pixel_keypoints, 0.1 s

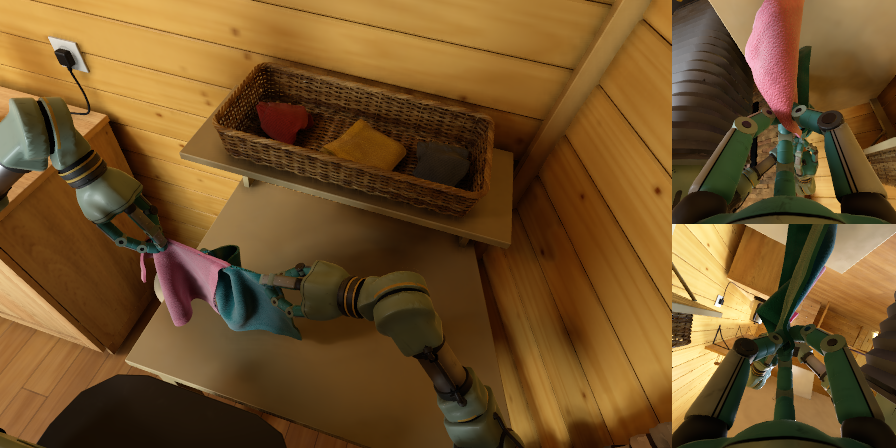R -107 99 668, -83 -5 56, -45 65 -62, 3, tips 0 -2 147, 11 8 148, -10 7 147. L -314 33 686, 37 70 61, 7 -67 74, 1, tips 0 10 148, -1 -6 146, -9 -3 148. Base. Camera 874, 7 -61 -79

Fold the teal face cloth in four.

R495601499448564521426609477t500534471i459474458m540475459 L266448500325503529307549470t500463472i465527457m544523453 B500500500
